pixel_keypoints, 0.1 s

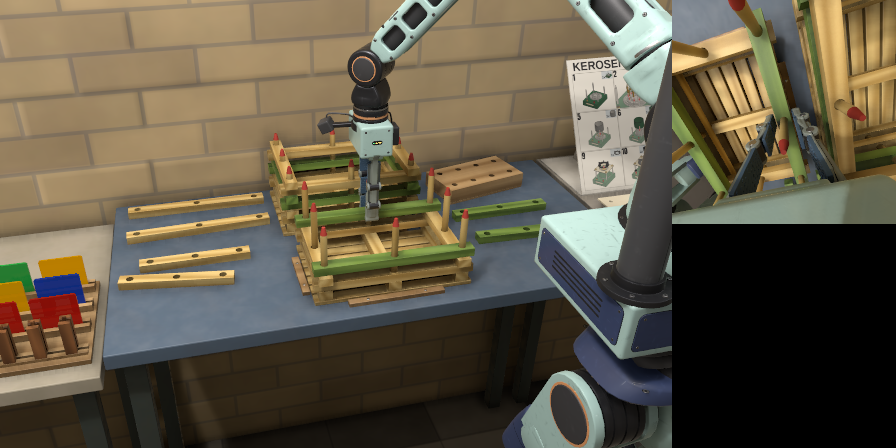R 64 -36 1315, 1 86 51, -22 -49 84, 30. Base. Camera 726, -1 -86 -51

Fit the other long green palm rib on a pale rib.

R533387500535481498527461502
